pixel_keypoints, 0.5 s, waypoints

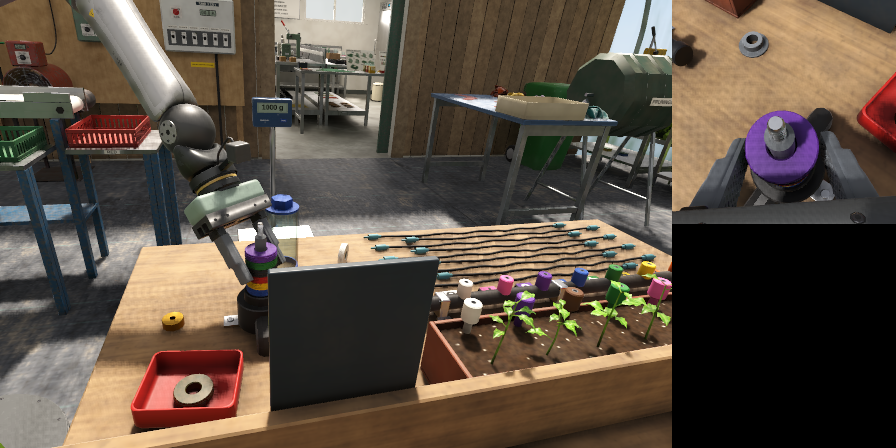R -109 61 568, 48 88 -1, -59 31 -75, 56. Camera 397, 6 -90 -42

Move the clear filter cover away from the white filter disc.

R378440511435533515395563510
